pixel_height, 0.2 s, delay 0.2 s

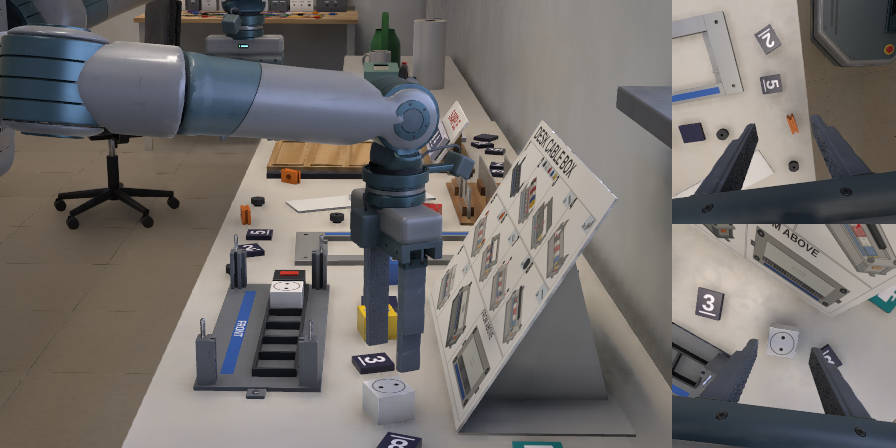R 64 450 1062, 0 100 1, 39 1 -92, 67. L -152 357 1779, 1 100 0, -100 1 2, 70. Base. Camera 533, 0 28 96, 100 0 0

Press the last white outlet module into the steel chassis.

R388384035500501500500 L246132176 B500500500
